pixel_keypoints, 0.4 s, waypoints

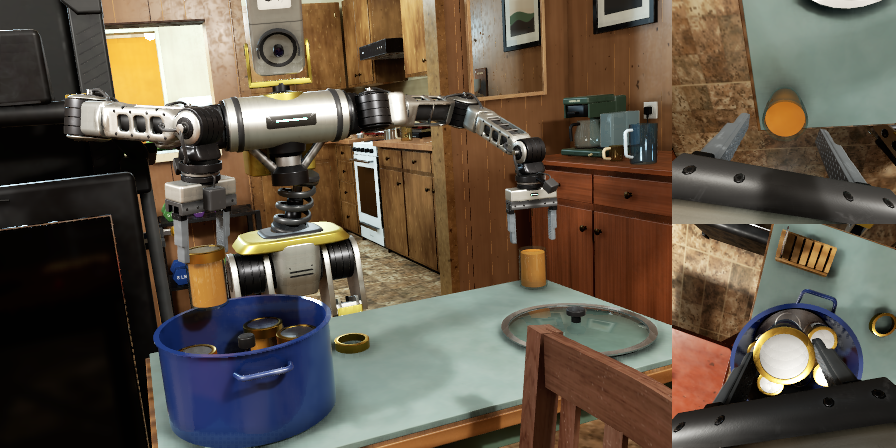R -224 44 1054, -2 96 26, 66 -19 73, 70. L 480 30 1519, 10 98 18, -99 10 -1, 84. Base. Camera 492, -9 -98 -18

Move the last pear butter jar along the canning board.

R370487511354596517389580506 L693464503673539503715532505 B500500500
